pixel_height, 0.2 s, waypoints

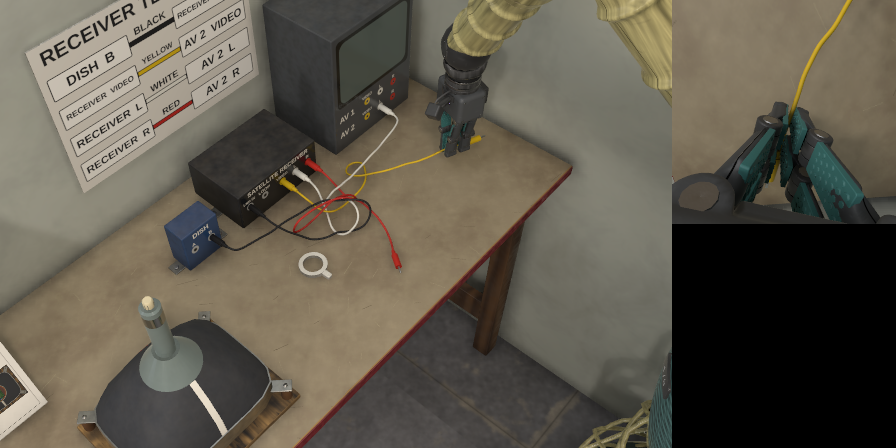R 194 1055 1077, 0 100 0, -43 0 90, 6. Base. Camera 1119, -2 77 64, 100 3 0

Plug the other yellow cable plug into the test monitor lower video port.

R447136076500463500494 B500500500
